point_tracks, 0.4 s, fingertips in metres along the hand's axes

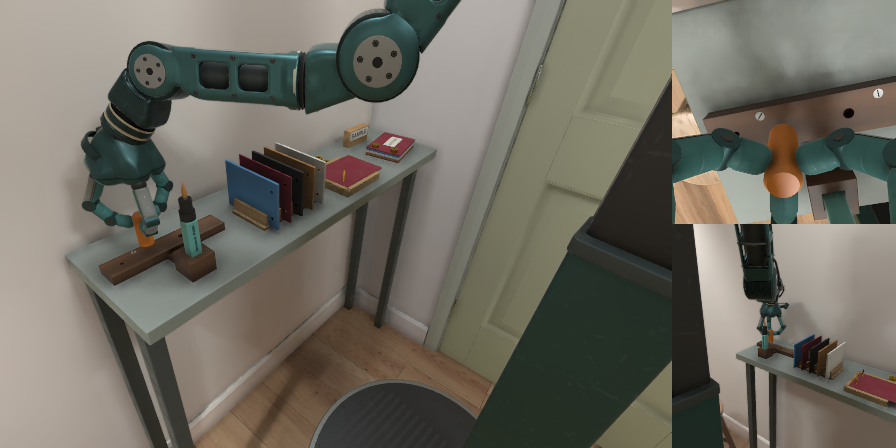R -301 4 577, -8 83 56, 98 -5 20, 18, tips 0 -18 135, 15 9 135, -15 8 135. Base. Camera 412, 8 -83 -55
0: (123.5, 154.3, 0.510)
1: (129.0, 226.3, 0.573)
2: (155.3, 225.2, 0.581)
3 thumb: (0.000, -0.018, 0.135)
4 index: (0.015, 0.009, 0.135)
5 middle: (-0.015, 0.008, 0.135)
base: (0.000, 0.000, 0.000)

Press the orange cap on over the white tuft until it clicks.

0: (107.0, 83.0, 0.456)
1: (121.0, 171.1, 0.521)
2: (138.8, 170.8, 0.526)
3 thumb: (0.000, -0.013, 0.132)
4 index: (0.006, 0.004, 0.130)
5 middle: (-0.006, 0.003, 0.130)
